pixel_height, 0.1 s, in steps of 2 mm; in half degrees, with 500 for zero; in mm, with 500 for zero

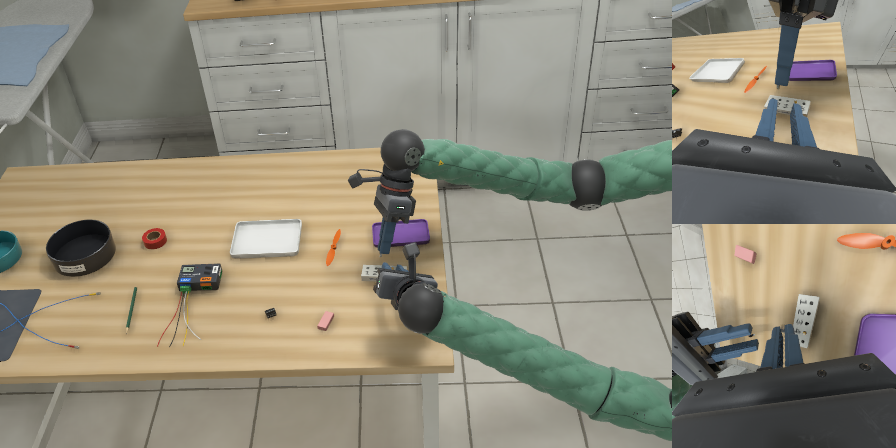R 1 1060 1177, -24 90 -37, -22 32 92, 5. L 14 1066 1112, -22 38 90, 93 36 8, 20. Camera 1952, -6 64 76, 100 10 0

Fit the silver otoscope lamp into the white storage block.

R376244445513500492502 L398275446489500497500
